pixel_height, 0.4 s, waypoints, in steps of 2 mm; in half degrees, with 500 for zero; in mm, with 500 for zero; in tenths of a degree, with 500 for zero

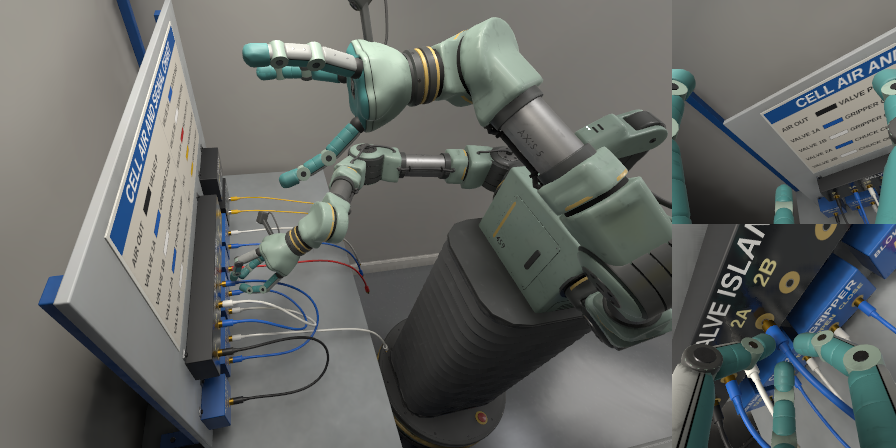R -157 662 423, -76 62 -20, 59 79 17, 19, tips 0 -17 146, 16 9 147, -15 9 147. L -53 196 347, -96 17 -21, -21 0 98, 142, tips 0 82 147, 71 -41 147, -71 -41 147. Base. Camera 1732, 6 74 67, 100 -8 0

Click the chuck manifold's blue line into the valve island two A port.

R240279532491504535499t500500500i500500500m500500500 L272105768 B500500500
